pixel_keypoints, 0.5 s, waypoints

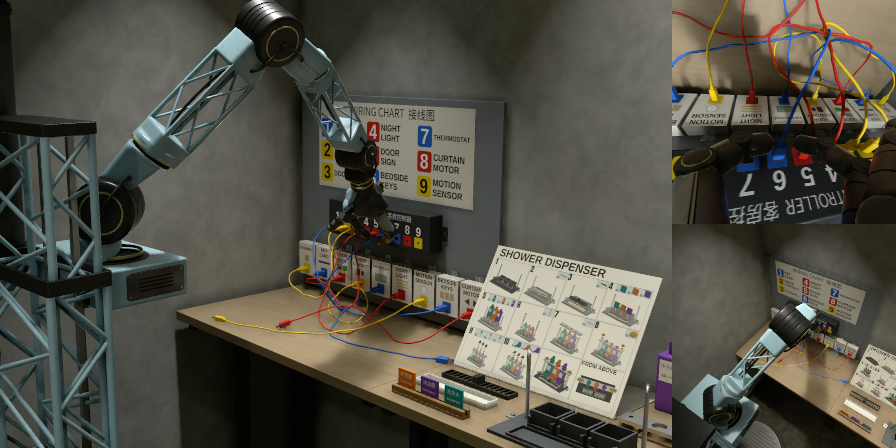R 101 42 2345, 18 79 59, -72 -30 62, 24, tips 0 -25 157, 30 126 156, 0 22 160, -30 126 156. Base. Camera 700, 0 -98 -18

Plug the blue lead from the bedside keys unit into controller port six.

R529469498541527499529519499t500501500i500500500m500500500r500500500 B500500500
